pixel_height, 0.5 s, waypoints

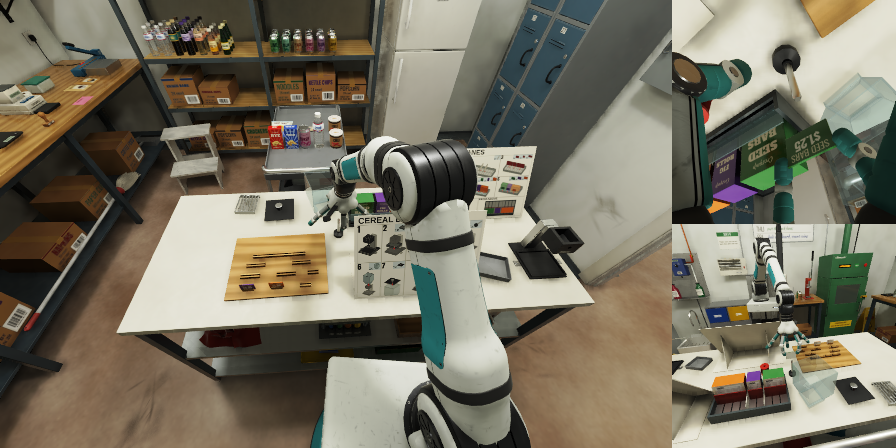R 21 701 651, -2 97 23, -7 -23 97, 88, tips 0 -52 147, 113 -37 129, 31 42 147, -31 42 146, -112 -36 131. Base. Camera 854, 0 76 65, 100 0 0

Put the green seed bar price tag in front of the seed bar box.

R362222084503501500486t500500500i500500500m495500500r506499500l498500499 B500500500
